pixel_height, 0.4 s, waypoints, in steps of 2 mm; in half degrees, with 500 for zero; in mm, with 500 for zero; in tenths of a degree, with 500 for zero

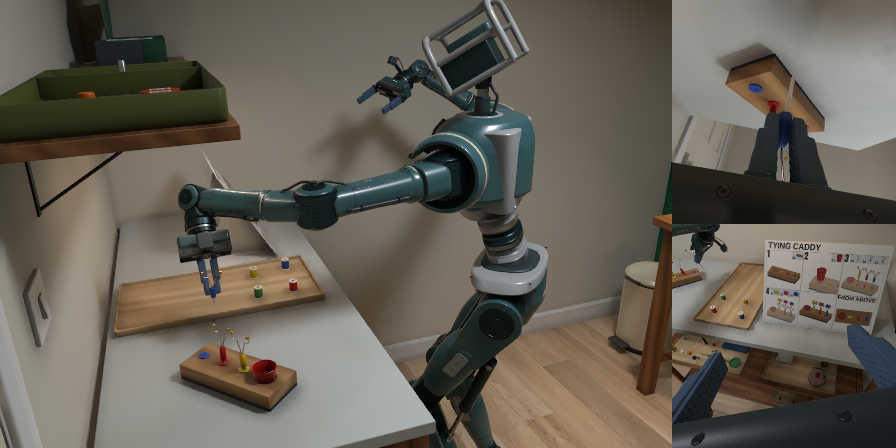R 107 301 1843, -75 42 -50, -61 -16 78, 110. L -286 554 1085, 21 77 -60, 94 0 33, 11. Base. Camera 1536, -1 36 93, 100 4 0

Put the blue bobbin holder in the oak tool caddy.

R372104617 L213295489476546497489 B500500500
